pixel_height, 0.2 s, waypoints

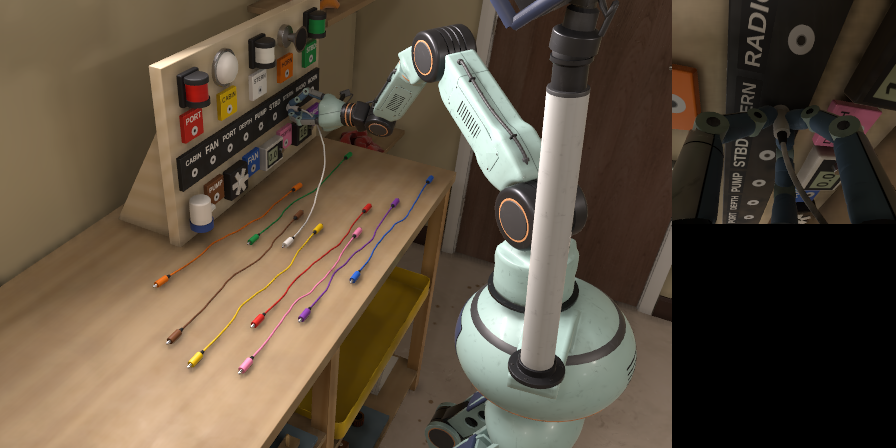R -82 710 1593, -90 13 41, 1 95 -30, 6, tips 0 -15 144, 7 5 142, -6 5 142. Base. Camera 877, 2 56 83, 100 -4 0

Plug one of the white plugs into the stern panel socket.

R288108166500500500522t500530479i471480471m528481473 B500500500
